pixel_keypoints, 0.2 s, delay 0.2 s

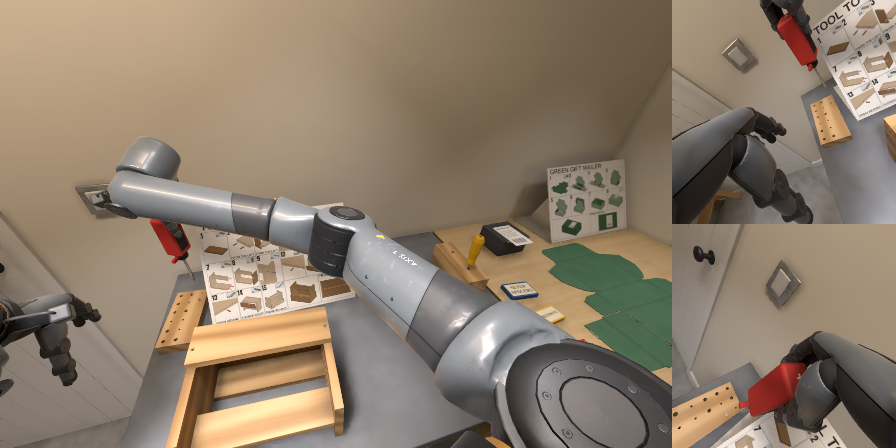R -396 11 607, 0 80 59, -65 -45 61, 34, tips 7 20 122, 26 71 125, 6 72 124, -14 43 56. L -430 200 425, -1 83 55, 48 49 -73, 96, tips 16 11 122, 29 -104 124, 6 -104 124, -18 -105 121. Base. Head -32 34. Camera 648, 0 -83 -56

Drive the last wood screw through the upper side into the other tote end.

R320470552342538554338526538t508540485i498477493m500480491r500500500 L196605497232726497250639498t500500500i500500500m500500500r500500500 B500500500
